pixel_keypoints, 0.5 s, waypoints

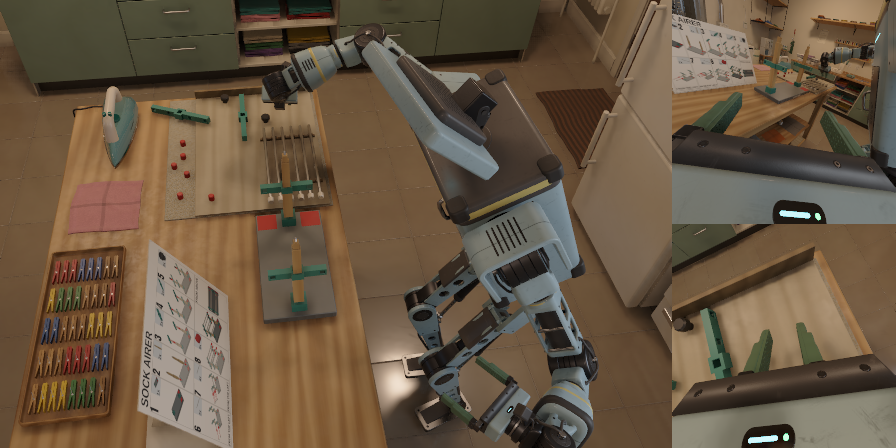R -177 -407 2075, 0 2 100, 100 4 0, 35. L 269 328 1307, -72 -53 45, 70 -53 48, 110. Base. Camera 1384, 2 -65 -76

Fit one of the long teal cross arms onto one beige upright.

R443304500438316500454317500 L675789500 B522481604
